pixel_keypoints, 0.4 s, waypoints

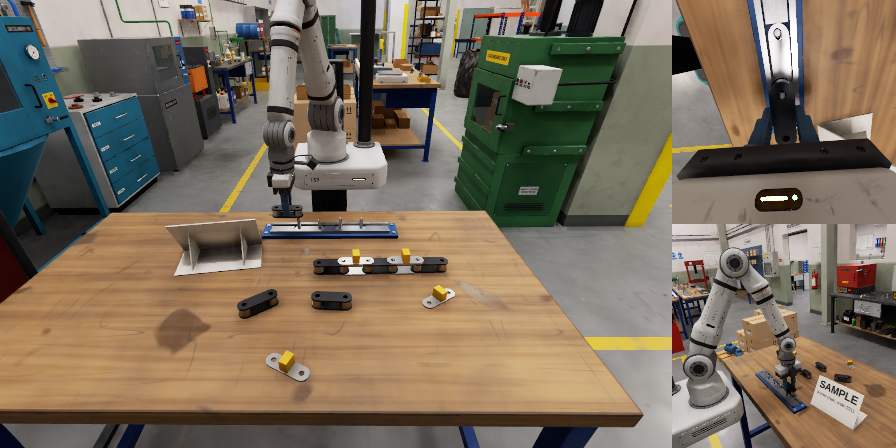R -145 -46 992, 2 86 52, -2 52 -86, 30. Base. Camera 551, -1 -86 -51

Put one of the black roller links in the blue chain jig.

R447424503452478490451483516 B500500500
